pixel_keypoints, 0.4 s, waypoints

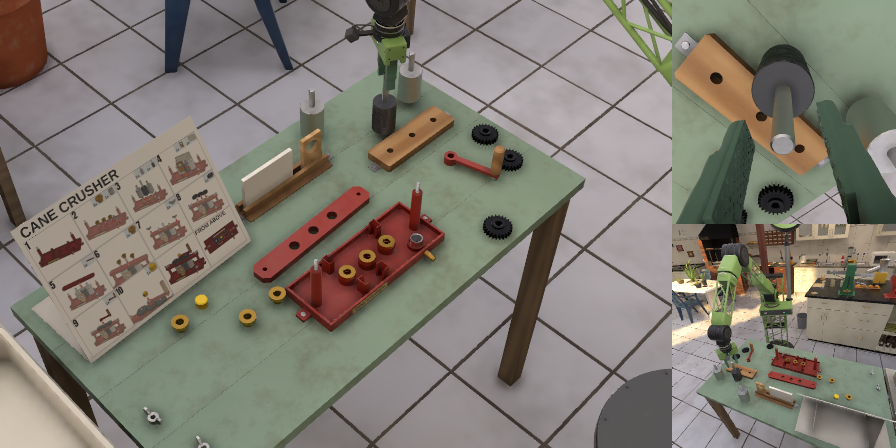R 112 -321 2097, -1 67 74, -26 -72 64, 44. Base. Camera 1499, 1 -67 -74

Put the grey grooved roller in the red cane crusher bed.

R551236510553314510545287510 B500500500
